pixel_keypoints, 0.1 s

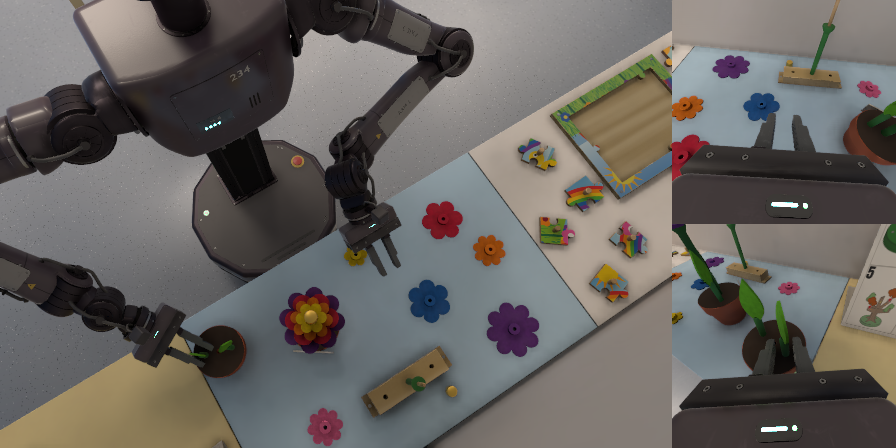R -270 262 997, 76 51 40, -44 86 -25, 24. L 109 86 1022, 43 83 36, -85 50 -15, 23. Base. Camera 1127, 0 -27 -96

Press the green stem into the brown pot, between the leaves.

R305651493366673493355704493 L532495491543577489562562489 B500500500
